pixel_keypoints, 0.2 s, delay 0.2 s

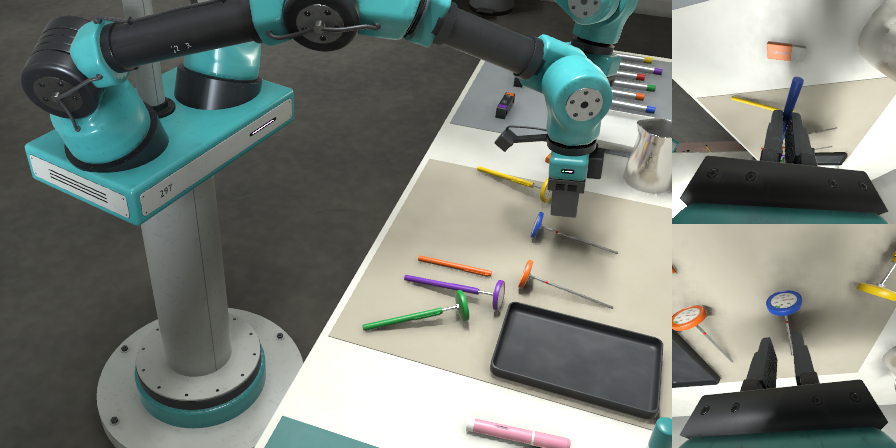R 358 -33 1178, 8 82 57, 31 -56 77, 22. L 414 -204 1317, -17 88 44, 75 40 -53, 8. Camera 750, 1 -80 -59

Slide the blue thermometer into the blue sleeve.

R735366501727478501729457501 L761219502743323503733316501
